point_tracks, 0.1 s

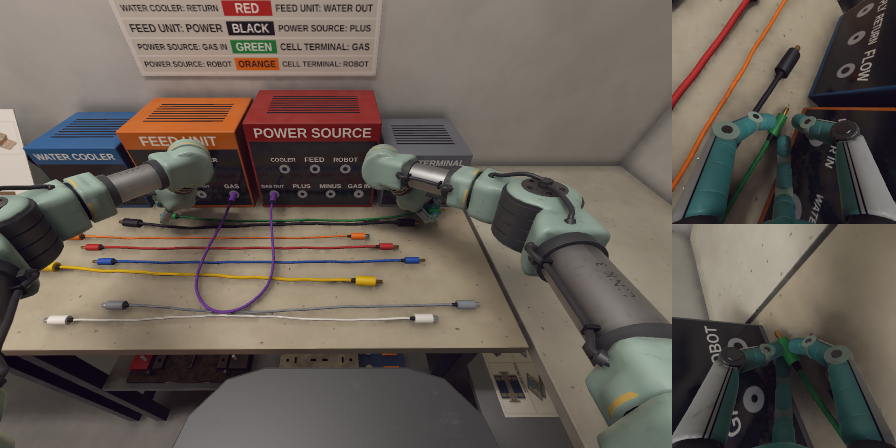R 255 -42 737, 67 32 66, -66 67 34, 10, tips 0 -10 145, 14 6 146, -12 6 146. L -437 -40 723, -62 34 71, -68 -68 -27, 22, tips 0 19 146, 16 -9 146, -16 -9 146. Base. Head 0 45. Camera 528, 0 -71 -71
0: (409.2, 188.7, 0.657)
1: (436.4, 203.3, 0.732)
2: (427.6, 211.1, 0.742)
3: (0.000, -0.010, 0.145)
4: (0.014, 0.006, 0.146)
5: (-0.012, 0.006, 0.146)
10: (176.3, 187.7, 0.639)
11: (159.2, 202.0, 0.718)
12: (172.8, 213.2, 0.729)
13: (0.000, 0.019, 0.146)
14: (0.016, -0.009, 0.146)
15: (-0.016, -0.009, 0.146)
base: (0.000, 0.000, 0.000)
head: (-0.001, 0.780)

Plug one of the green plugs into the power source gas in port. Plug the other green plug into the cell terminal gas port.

0: (409.2, 188.7, 0.657)
1: (434.9, 204.6, 0.733)
2: (429.0, 209.8, 0.740)
3: (0.001, -0.010, 0.145)
4: (-0.001, 0.004, 0.139)
5: (0.001, 0.004, 0.140)
10: (177.5, 191.5, 0.661)
11: (163.2, 205.8, 0.744)
12: (175.6, 216.1, 0.753)
14: (0.016, -0.010, 0.146)
